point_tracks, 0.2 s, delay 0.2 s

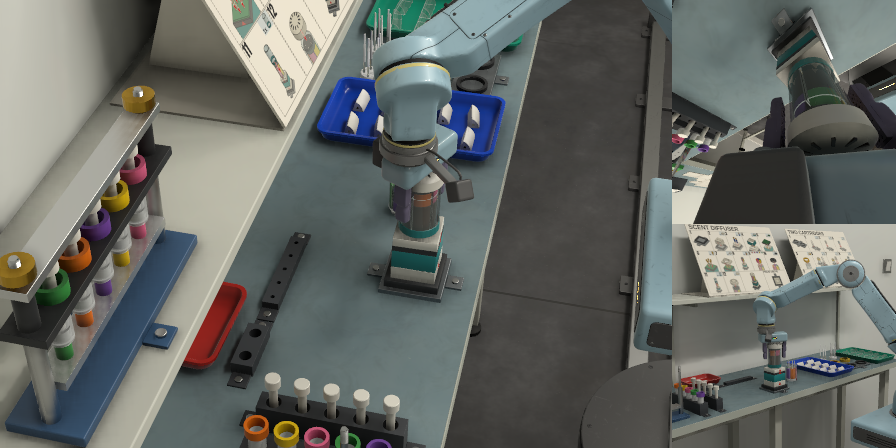R 87 -18 1392, 0 77 63, 63 -49 60, 63. Camera 1001, 0 -78 -63
0: (408.3, 129.1, 1.316)
1: (384.4, 225.1, 1.368)
2: (424.2, 193.0, 1.417)

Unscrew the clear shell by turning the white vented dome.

0: (398.6, 117.4, 1.335)
1: (362.1, 196.5, 1.411)
2: (427.7, 196.6, 1.411)
